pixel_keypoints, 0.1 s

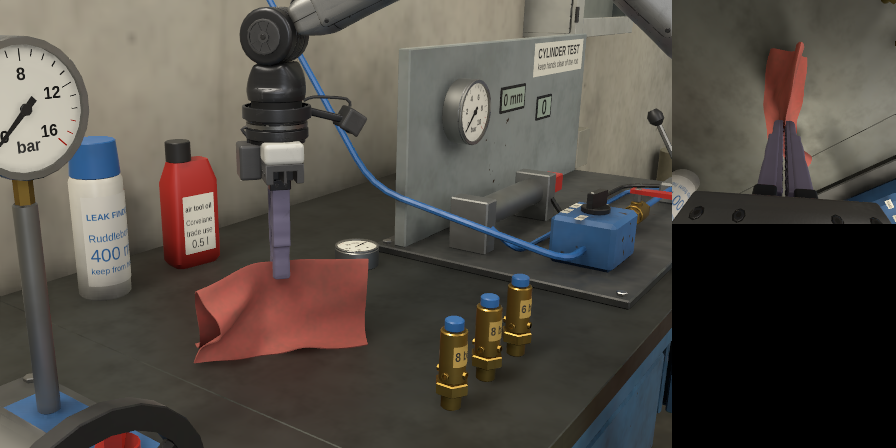R -60 44 811, 0 96 28, 25 27 -93, 2. Camera 361, 0 -96 -28

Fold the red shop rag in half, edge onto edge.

R441396500442554502445566497
